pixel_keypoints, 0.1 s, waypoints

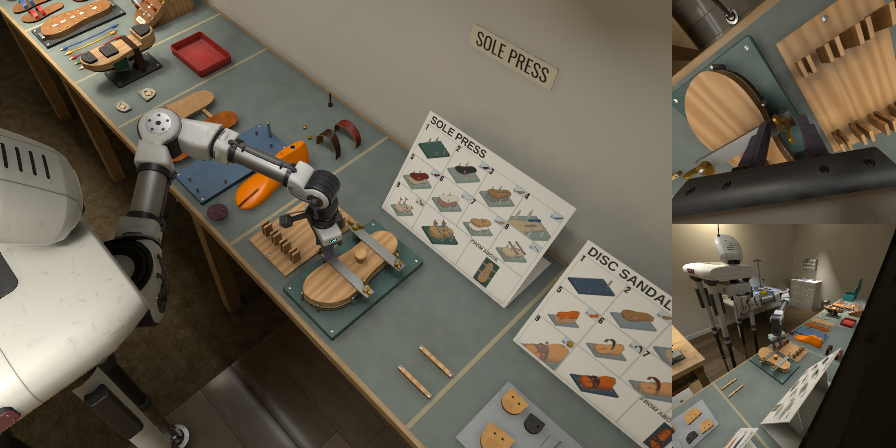R -29 59 1346, 1 59 81, -41 -74 54, 40. Base. Camera 2043, -1 -59 -80

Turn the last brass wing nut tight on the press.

R486490500485539508490530492 B500500500
